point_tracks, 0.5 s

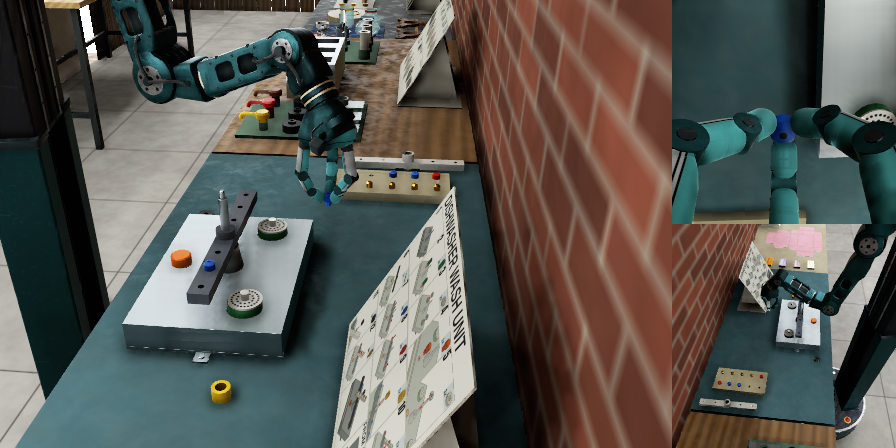R -13 -54 1170, 0 88 48, -78 -30 55, 12, tips 0 -15 152, 12 7 152, -13 7 152. Base. Camera 1504, 0 -87 -49
0: (326.6, 124.2, 1.112)
1: (334.5, 193.8, 1.161)
2: (319.8, 188.5, 1.179)
3: (0.000, -0.015, 0.152)
4: (0.012, 0.007, 0.152)
5: (-0.013, 0.007, 0.152)
base: (0.000, 0.000, 0.000)

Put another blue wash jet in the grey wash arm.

0: (250.0, 143.4, 1.054)
1: (256.9, 215.3, 1.105)
2: (251.8, 210.1, 1.120)
3: (0.000, -0.003, 0.146)
4: (-0.003, -0.003, 0.144)
5: (0.001, -0.001, 0.144)
